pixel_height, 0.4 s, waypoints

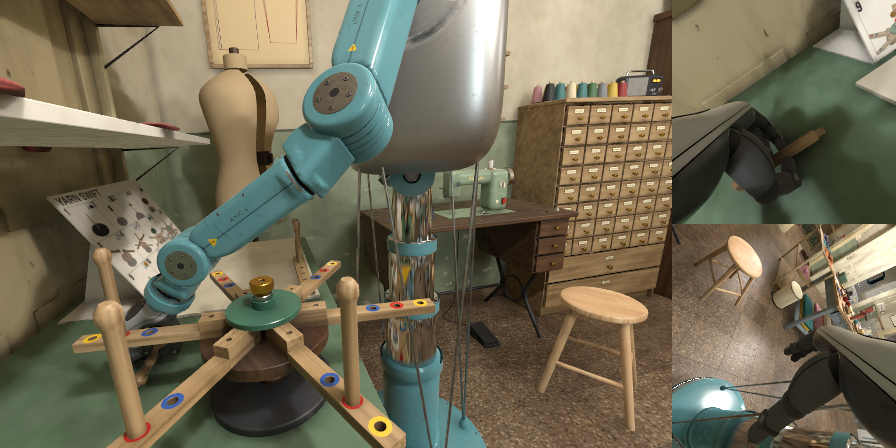R 241 250 1029, -9 96 -27, 98 4 -20, 96, tips 15 -12 123, 21 106 124, 4 106 125. L -312 322 447, -2 97 23, 98 -3 19, 3, tips 18 -32 106, 18 -57 108, 6 -44 67. Base. Camera 329, -1 24 97, 100 5 0

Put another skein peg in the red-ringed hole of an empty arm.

R410219079t500500500 L157337042483509498498t500499499i501503498m500500500 B500500500
